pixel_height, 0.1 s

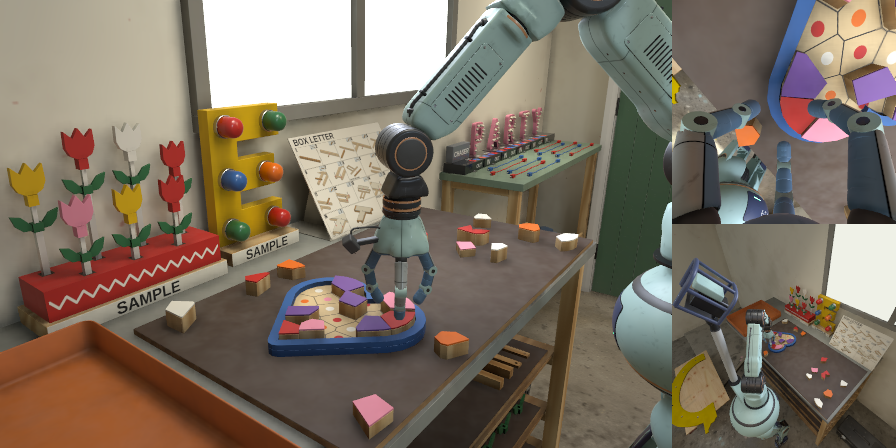R 98 390 788, -1 100 1, 9 -1 100, 58, tips 0 -37 147, 32 19 147, -32 18 146. Base. Camera 481, 0 31 95, 100 2 0

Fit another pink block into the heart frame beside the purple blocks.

R393310098500468499489t500503499i495497499m504498499 B500500500
